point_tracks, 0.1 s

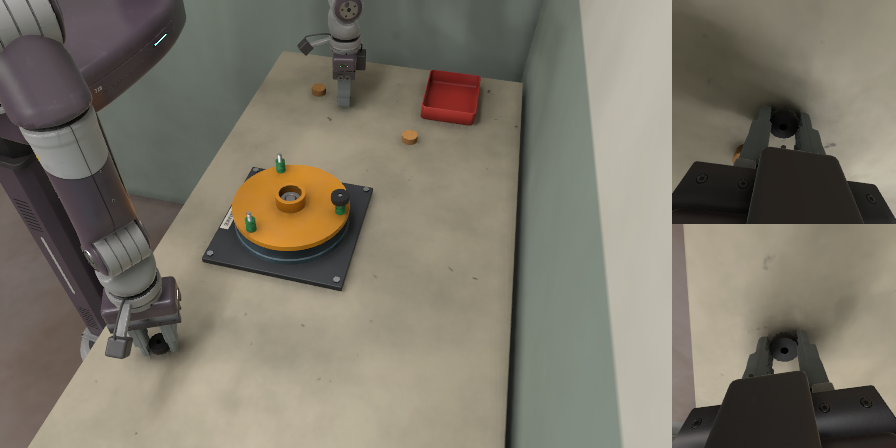R -265 177 821, 0 69 73, 98 -14 13, 30. L 20 -296 1272, 0 69 72, -6 72 -69, 30. Base. Camera 737, 0 -69 -73
0: (137.5, 293.5, 0.734)
1: (141.0, 343.8, 0.818)
2: (175.2, 338.2, 0.825)
10: (344.1, 48.1, 1.185)
11: (342.9, 101.8, 1.255)
12: (344.0, 89.6, 1.289)
base: (0.000, 0.000, 0.000)

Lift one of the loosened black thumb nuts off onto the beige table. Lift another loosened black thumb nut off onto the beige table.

0: (138.4, 294.0, 0.736)
1: (151.7, 342.5, 0.822)
2: (166.2, 340.2, 0.825)
10: (344.0, 49.1, 1.187)
11: (343.2, 99.1, 1.266)
12: (343.6, 94.1, 1.281)
